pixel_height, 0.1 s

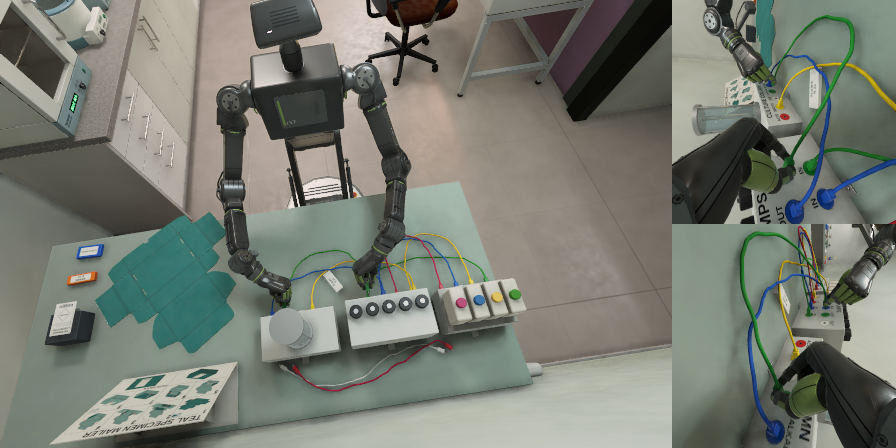R -268 1124 215, 9 72 -69, 99 0 13, 2, tips 17 35 124, 16 57 126, 7 46 62, -10 43 56, -22 42 51. L 29 1068 258, 12 72 -69, 99 -2 14, 1, tips 16 -36 124, 16 -59 126, 7 -45 63, -10 -43 56, -22 -42 51. Base. Camera 1175, -7 91 42, 100 7 0

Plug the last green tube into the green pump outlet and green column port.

R283303053501492500499t500513495i502487496m500500500r500500500l500500500 L367287109502502500499t502488496i502513496m500500501r500500500l500500500 B500500500
